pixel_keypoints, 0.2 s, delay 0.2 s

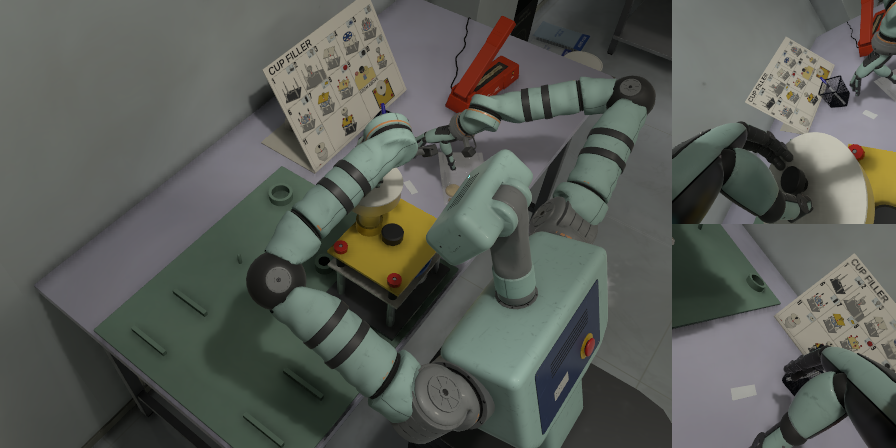R 235 -154 1579, 2 64 77, -88 -36 32, 81, tips 13 -10 103, 18 89 104, 3 90 105. L 68 -97 1249, 3 62 78, 37 72 -59, 38, tips 13 -14 105, 20 -65 105, 5 -65 106. Base. Camera 1993, -1 -63 -78

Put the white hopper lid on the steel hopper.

R601347500t500500500i500500500 L532345483539434482524400485t500500500i500500500m500500500 B500500500
